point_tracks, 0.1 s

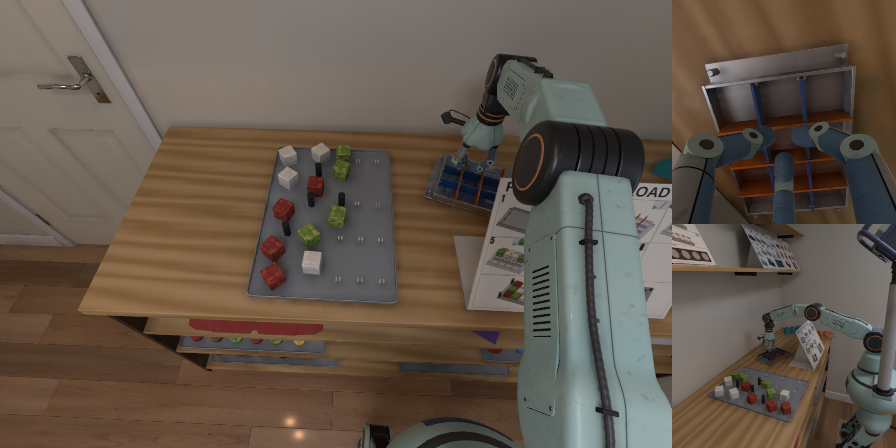R 343 -155 850, -1 55 83, 87 -41 28, 19, tips 0 -18 145, 15 8 145, -15 9 145. Base. Camera 698, 0 -56 -83
0: (483.1, 127.4, 0.750)
1: (459.6, 166.6, 0.844)
2: (470.8, 161.3, 0.855)
3: (0.000, -0.018, 0.145)
4: (0.015, 0.008, 0.145)
5: (-0.015, 0.009, 0.145)
base: (0.000, 0.000, 0.000)

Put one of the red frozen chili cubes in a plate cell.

0: (476.9, 120.6, 0.725)
1: (452.6, 161.5, 0.820)
2: (466.3, 155.4, 0.832)
3: (0.000, -0.021, 0.147)
4: (0.017, 0.010, 0.146)
5: (-0.017, 0.010, 0.146)
